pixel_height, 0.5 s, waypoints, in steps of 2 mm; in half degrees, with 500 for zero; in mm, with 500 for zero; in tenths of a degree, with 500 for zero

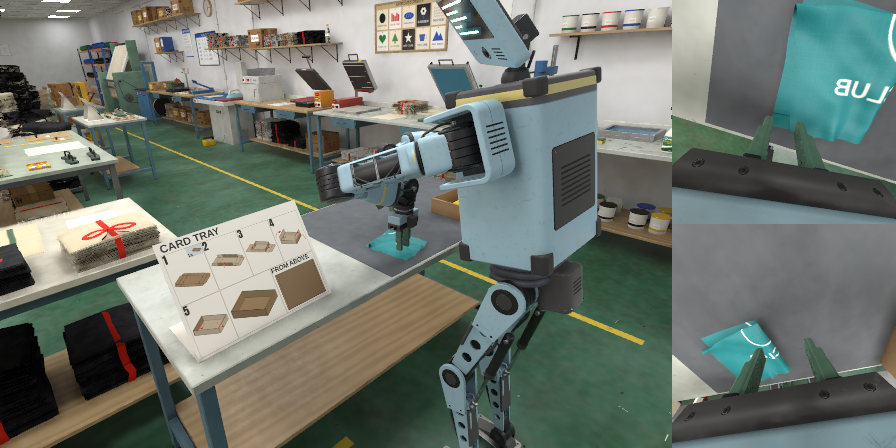R 209 567 1467, 16 97 -18, 76 0 65, 54. L 198 624 1245, -1 100 -2, 68 2 73, 30. Base. Camera 1474, -2 40 92, 100 5 0

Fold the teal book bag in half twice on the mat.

R396205454 L406250411502474500508 B500500500
